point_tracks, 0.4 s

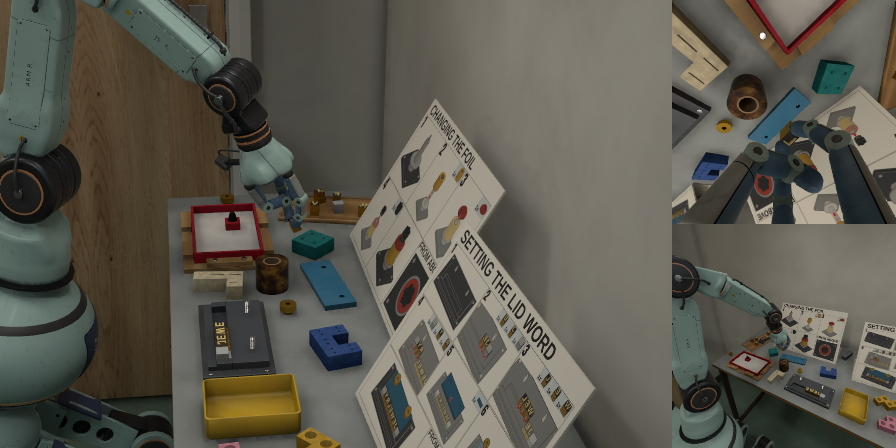R -80 -8 1881, 33 83 45, 83 -49 28, 25, tips 0 29 102, 16 9 148, -13 6 147. Base. Camera 901, 1 -91 -42
0: (261.6, 157.1, 1.827)
1: (276.1, 224.6, 1.875)
2: (298.4, 211.7, 1.888)
3: (0.000, 0.029, 0.102)
4: (0.016, 0.009, 0.148)
5: (-0.013, 0.006, 0.147)
base: (0.000, 0.000, 0.000)

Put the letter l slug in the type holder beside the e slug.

0: (232.6, 180.7, 1.751)
1: (255.4, 244.0, 1.811)
2: (271.3, 241.0, 1.798)
3: (0.000, 0.028, 0.101)
4: (0.002, 0.006, 0.142)
5: (-0.002, 0.006, 0.142)
